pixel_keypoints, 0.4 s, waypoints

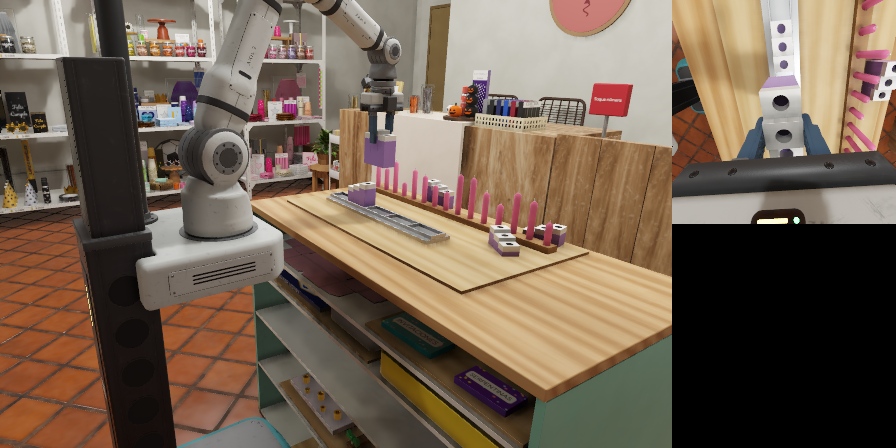R 122 -235 1284, -1 95 31, 85 -15 50, 40. Base. Camera 409, 1 -95 -31

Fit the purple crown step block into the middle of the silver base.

R546356520541421527548420511 B500500500
